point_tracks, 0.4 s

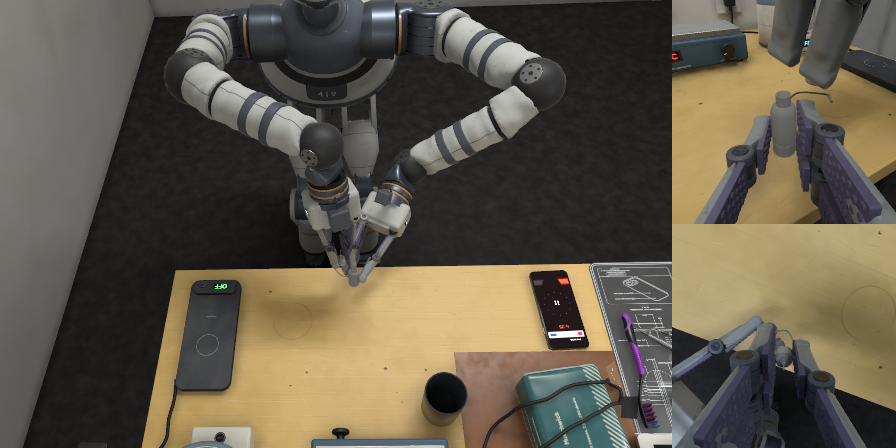R 9 56 951, 13 74 66, -94 31 -16, 13. L 39 84 1005, -46 85 -25, -87 -38 30, 19. Camera 936, -4 -55 -83
0: (330.5, 202.5, 0.872)
1: (349.0, 251.8, 0.954)
2: (331.2, 258.0, 0.948)
10: (384.7, 213.5, 1.035)
11: (347.0, 264.3, 1.011)
12: (365.7, 272.9, 0.999)

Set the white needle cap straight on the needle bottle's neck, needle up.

0: (333.3, 197.4, 0.879)
1: (350.9, 246.7, 0.961)
2: (334.5, 252.4, 0.956)
10: (375.0, 207.1, 1.044)
11: (338.5, 257.8, 1.020)
12: (354.6, 265.1, 1.009)
